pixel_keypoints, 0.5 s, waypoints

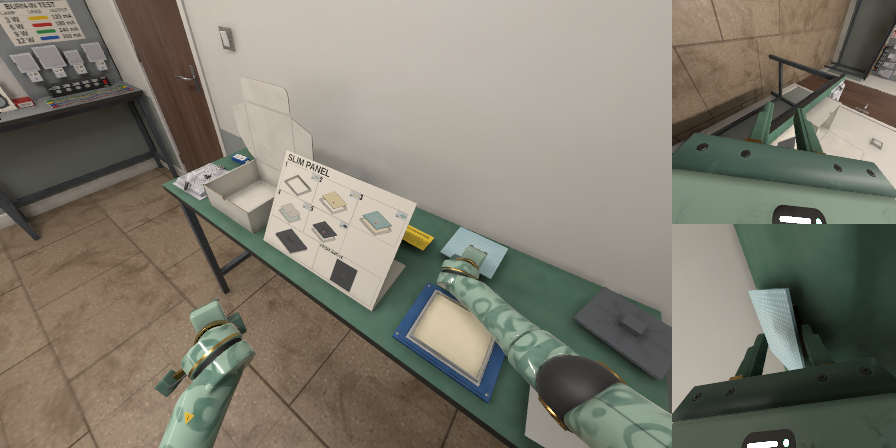R 395 109 786, 58 -6 81, -34 89 31, 48. L -245 199 558, -42 7 90, -37 -92 -10, 30. Base. Camera 647, 0 -74 -67

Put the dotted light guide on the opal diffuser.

R627567495639546500631564491 L382670499 B500500500
